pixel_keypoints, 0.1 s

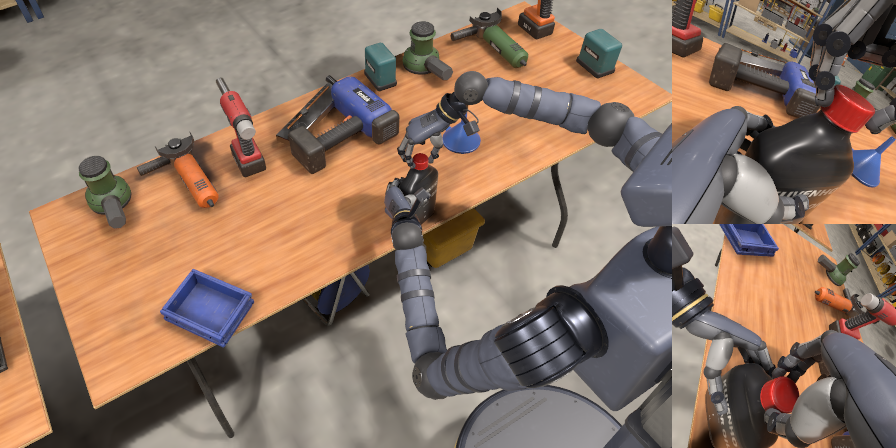R 210 -157 1443, 7 62 78, -99 11 0, 32, tips 15 24 124, 24 70 126, 6 73 125, -10 40 62, -21 39 55. L 206 -88 1515, 60 -28 75, 75 52 -41, 51, tips 16 -15 124, 21 -81 125, 4 -81 125, -13 -80 122, -28 -78 109. Camera 1992, -6 -63 -78

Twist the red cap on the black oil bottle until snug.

R586349501591406498576401504t503524492i498486496m500488496r500500497l500500499 L553466500586456502569441498t500478496i500514498m500505500r500503499l500500500
